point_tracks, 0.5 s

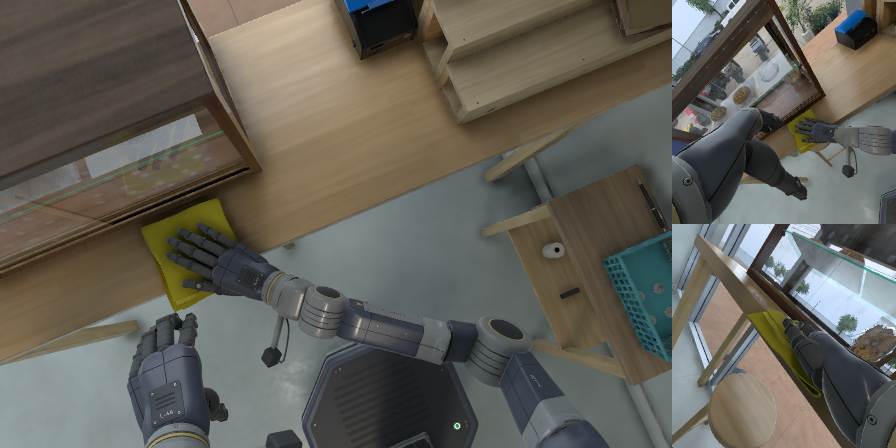R -210 81 1019, -45 -11 89, -79 -42 -45, 30, tips 57 103 74, 27 143 97, 4 154 101, -17 145 97, -40 125 83. L -158 171 666, 0 11 99, 39 92 -10, 96, tips 15 12 123, 21 -106 124, 4 -106 125, -13 -107 122, -28 -104 102. Camera 1969, 0 -11 -99
0: (239.0, 281.3, 0.913)
1: (231.3, 273.0, 1.030)
2: (207.1, 262.3, 1.008)
3: (0.057, 0.103, 0.074)
4: (0.027, 0.143, 0.097)
5: (0.004, 0.154, 0.101)
6: (-0.017, 0.145, 0.097)
7: (-0.040, 0.125, 0.083)
10: (173.2, 384.5, 0.547)
11: (219.8, 413.0, 0.661)
12: (184.2, 321.1, 0.672)
13: (0.015, 0.012, 0.123)
14: (0.021, -0.106, 0.124)
15: (0.004, -0.106, 0.125)
16: (-0.013, -0.107, 0.122)
17: (-0.028, -0.104, 0.102)

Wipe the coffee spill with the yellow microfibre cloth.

0: (299.3, 252.3, 0.924)
1: (286.5, 247.7, 1.043)
2: (264.1, 236.7, 1.022)
3: (0.054, 0.103, 0.077)
4: (0.027, 0.141, 0.099)
5: (0.006, 0.151, 0.104)
6: (-0.017, 0.143, 0.100)
10: (173.4, 383.4, 0.547)
11: (219.8, 412.1, 0.660)
12: (184.3, 320.1, 0.672)
